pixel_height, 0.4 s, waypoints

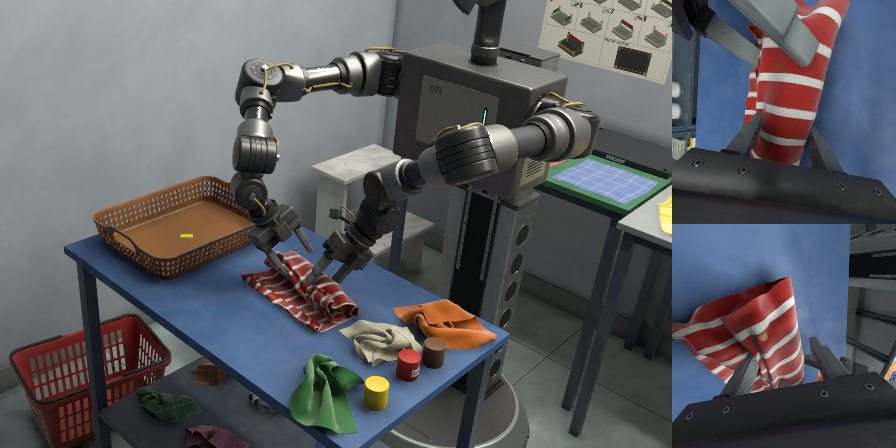R -33 883 1495, 52 85 8, 68 -47 56, 69. L 29 908 1443, -57 81 -13, 66 54 52, 60. Base. Camera 947, 3 47 88, 100 -7 0

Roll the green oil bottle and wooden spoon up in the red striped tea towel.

R294257068497500503499 L321281040500500500490 B500500500
